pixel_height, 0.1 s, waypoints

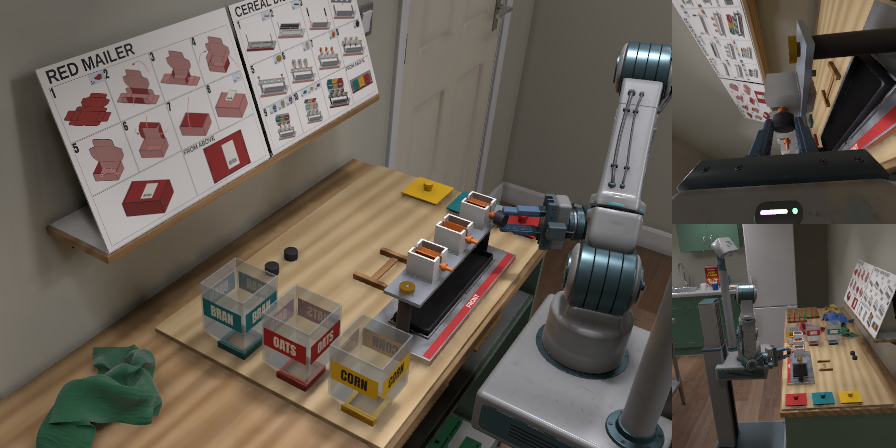R 387 799 1297, -100 -1 6, -1 100 0, 30. Base. Camera 967, 2 54 84, 100 -4 0

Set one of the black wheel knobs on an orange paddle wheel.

R506218168500500500470 B500500500
